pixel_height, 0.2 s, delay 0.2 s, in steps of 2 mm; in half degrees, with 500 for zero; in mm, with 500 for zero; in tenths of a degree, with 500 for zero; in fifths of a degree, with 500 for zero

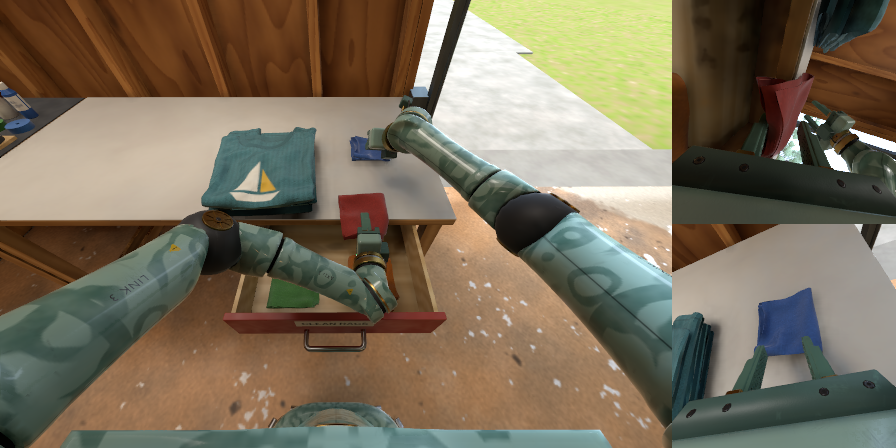R 124 410 619, -16 66 73, 99 13 9, 49. L 72 472 372, 2 20 98, -2 -98 20, 40. Base. Head 0 52. Camera 1296, 0 78 62, 100 0 0

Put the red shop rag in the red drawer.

R377145443 L364224414502499500490 B500500500
